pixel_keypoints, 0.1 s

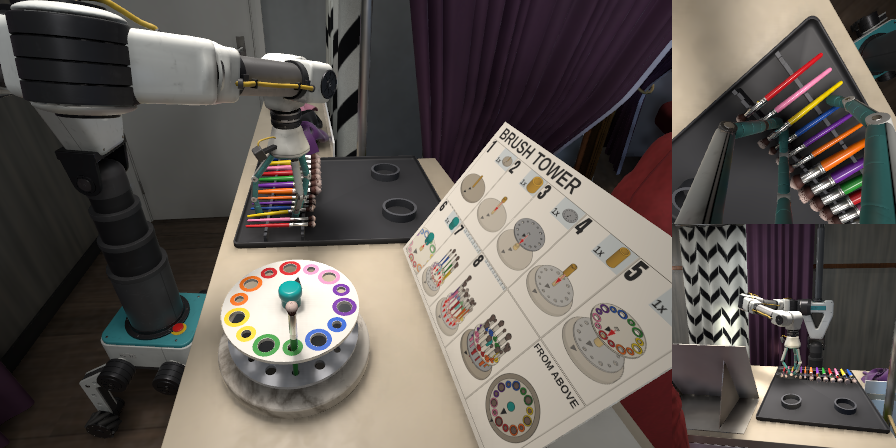R -96 -26 827, 0 83 56, -42 -50 75, 50, tips 0 -9 199, 68 39 200, -7 4 199. Base. Camera 466, 0 -83 -56

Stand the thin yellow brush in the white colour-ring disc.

R453406496462492493451467499t500501500i499500500m500500500 B500500500
